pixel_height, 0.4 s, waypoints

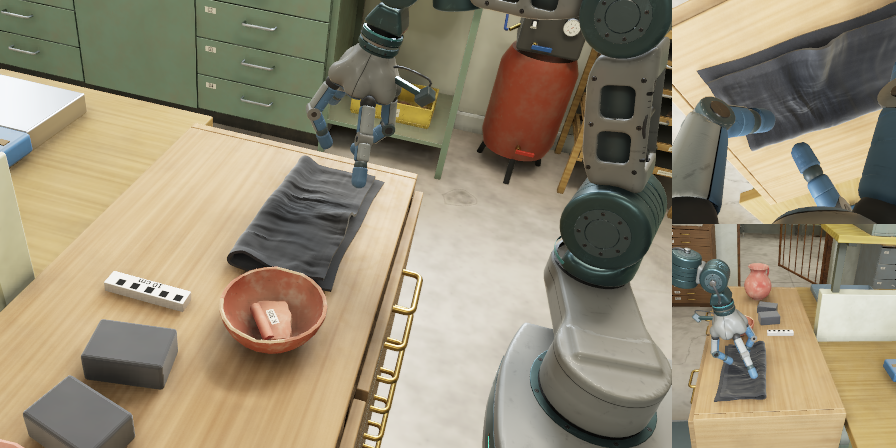R 62 470 854, -20 98 0, -97 -20 -16, 30, tips 0 -25 156, 123 0 139, 0 24 155, -122 0 139. Camera 578, 7 59 80, 99 -11 0

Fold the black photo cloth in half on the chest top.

R365161053499512477506t500497502i501500499m500503503r498500499
